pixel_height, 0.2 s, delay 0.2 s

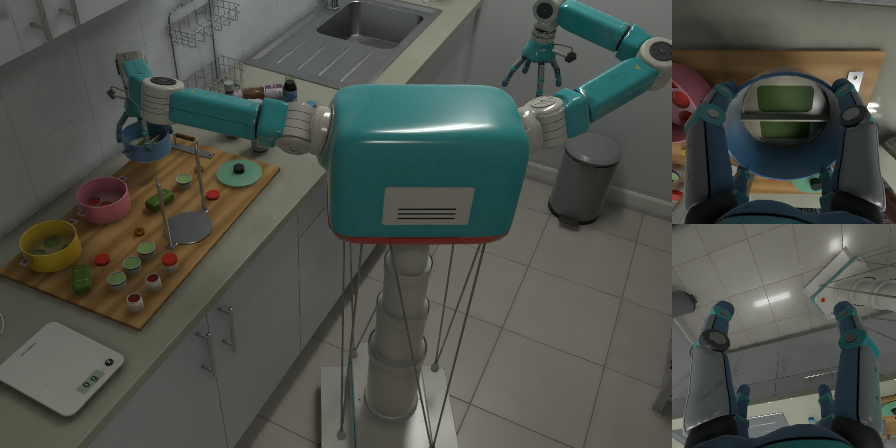R 548 867 1592, 1 100 0, -100 1 -3, 126, tips 0 -73 123, 72 0 123, 0 72 123, -72 0 123. L -514 1034 1558, -1 100 0, -36 0 93, 126, tips 0 71 124, 67 0 123, 0 -69 124, -72 0 123. Base. Camera 1167, 1 66 75, 100 -2 0

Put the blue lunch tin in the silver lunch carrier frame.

R531082300 L140116192500500499486t500482504i468503502m498528504r528503505 B500500500
